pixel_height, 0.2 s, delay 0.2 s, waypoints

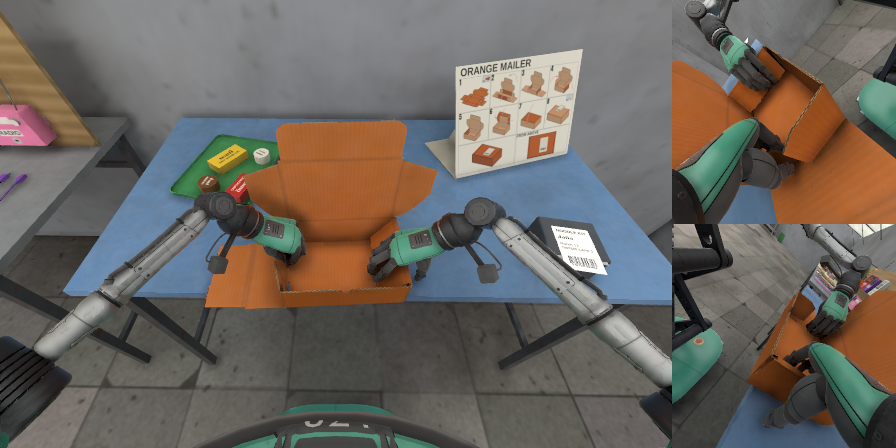R 135 547 302, -8 100 1, -100 -8 -2, 82, tips 15 1 126, 21 94 127, 4 100 126, -13 95 122, -28 96 106. L -109 559 352, 0 99 15, -100 0 2, 0, tips 15 -38 124, 20 -50 125, 5 -50 125, -12 -49 121, -27 -48 109. Base. Head 0 48. Camera 577, 0 77 63, 100 0 0

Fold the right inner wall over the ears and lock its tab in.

R399274030500500500499t500500500i500502499m500500500r500500500l500501500 L288262004498501501500t504469485i499513493m499506497r500504499l500501500 B500500500 E500500
